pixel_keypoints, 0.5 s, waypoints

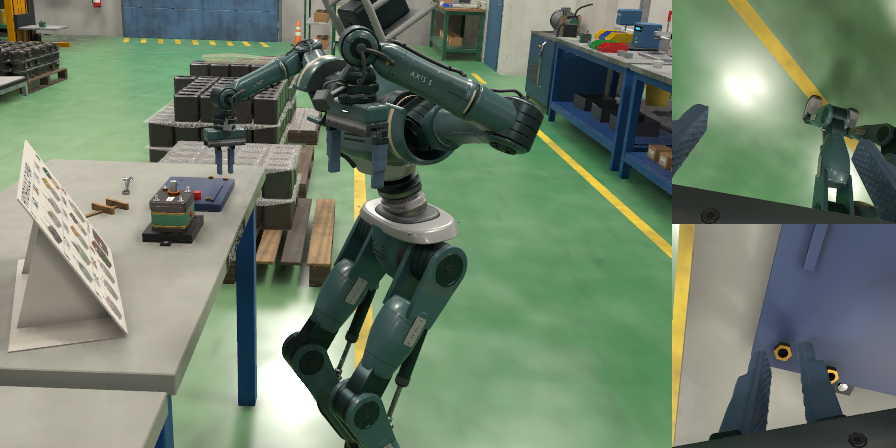R -322 -158 2149, -3 95 31, -89 12 -44, 22. L 32 -87 1250, -2 95 32, -58 -27 76, 110. Base. Camera 623, 3 -94 -33

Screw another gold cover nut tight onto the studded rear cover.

R388367504396426504382428504 L520316500 B500500500
